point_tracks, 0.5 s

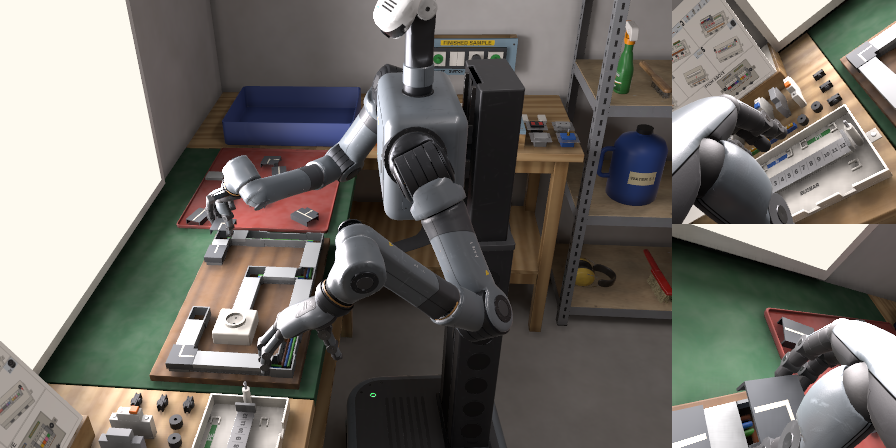R -303 2 1805, 3 84 54, -61 -42 67, 54, tips 17 12 124, 27 83 125, 6 83 124, -14 43 56. L -59 225 1162, 4 84 54, 100 -3 -2, 96, tips 17 13 122, 29 -106 123, 6 -107 125, -18 -107 121. Base. Camera 1839, -4 -84 -54
0: (216.4, 184.6, 1.740)
1: (228.9, 229.4, 1.780)
2: (215.1, 217.9, 1.830)
3: (0.017, 0.012, 0.124)
4: (0.027, 0.083, 0.125)
5: (0.006, 0.083, 0.124)
6: (-0.014, 0.043, 0.056)
10: (296.3, 299.1, 1.098)
11: (334.7, 352.5, 1.161)
12: (267.6, 354.6, 1.163)
13: (0.017, 0.013, 0.122)
14: (0.029, -0.106, 0.123)
15: (0.006, -0.107, 0.125)
16: (-0.018, -0.107, 0.121)
base: (0.000, 0.000, 0.000)

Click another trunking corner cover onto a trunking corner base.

0: (215.1, 189.1, 1.759)
1: (228.6, 232.7, 1.795)
2: (217.4, 225.6, 1.837)
3: (0.021, 0.046, 0.116)
4: (0.026, 0.065, 0.122)
5: (0.006, 0.065, 0.120)
6: (-0.013, 0.043, 0.056)
10: (296.4, 299.3, 1.098)
11: (334.8, 352.6, 1.161)
12: (267.7, 354.7, 1.163)
